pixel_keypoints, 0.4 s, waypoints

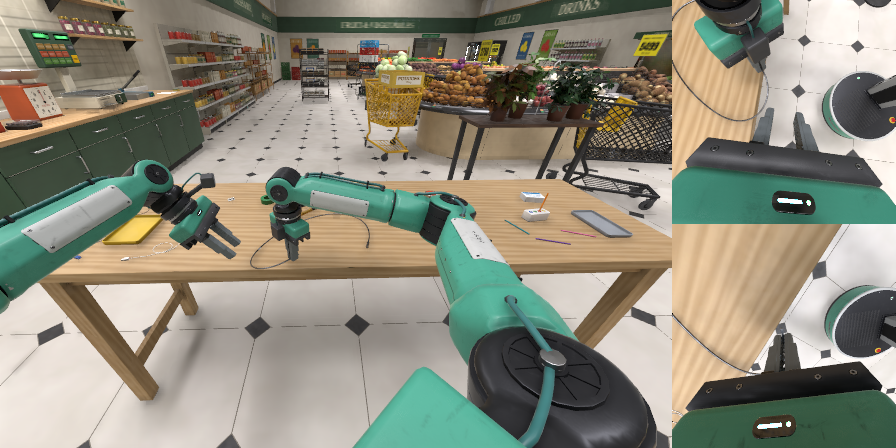R -119 85 722, 0 84 55, 70 39 -60, 3. L -242 54 607, 57 63 53, 2 64 -77, 30. Camera 526, 0 -84 -54

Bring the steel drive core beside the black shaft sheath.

R452490496455544493458547500 L383511594428551596427532591
